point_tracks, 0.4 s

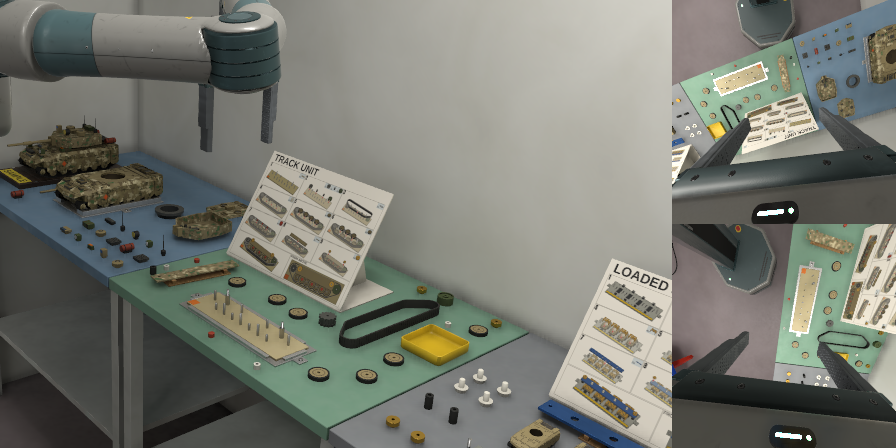R -184 -156 1550, -8 94 34, 73 -18 66, 128. L -221 -414 1881, -9 94 34, -54 -33 77, 128. Base. Camera 1658, 8 -93 -35
0: (239.2, 75.2, 1.509)
1: (203.4, 143.8, 1.501)
2: (267.4, 135.0, 1.599)
10: (239.9, -14.3, 1.840)
11: (223.2, 35.2, 1.938)
12: (252.6, 45.9, 1.824)
base: (0.000, 0.000, 0.000)

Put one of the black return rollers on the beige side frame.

0: (238.7, 75.1, 1.506)
1: (202.8, 143.8, 1.499)
2: (267.0, 134.9, 1.597)
10: (239.4, -14.9, 1.837)
11: (222.8, 34.7, 1.936)
12: (252.2, 45.4, 1.822)
base: (0.078, 0.012, -0.217)
